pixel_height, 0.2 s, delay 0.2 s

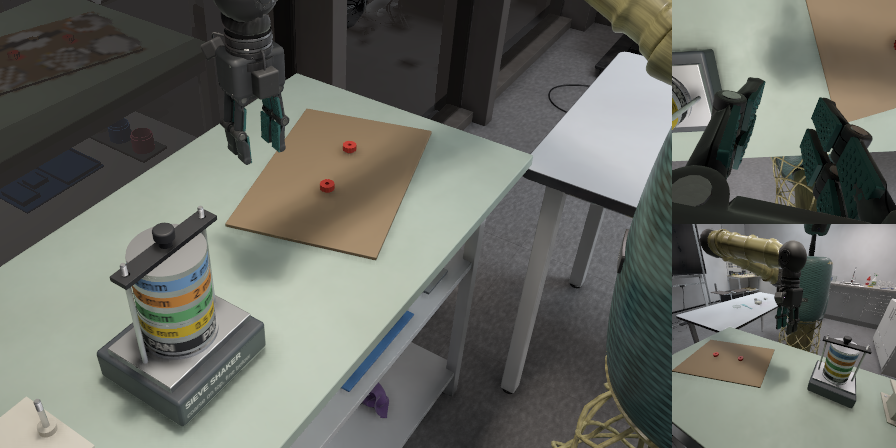R -112 607 929, 0 100 0, 81 0 58, 44. Base. Camera 860, 0 64 77, 100 -1 0

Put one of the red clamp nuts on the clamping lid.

R285141200500500499500 B500500500
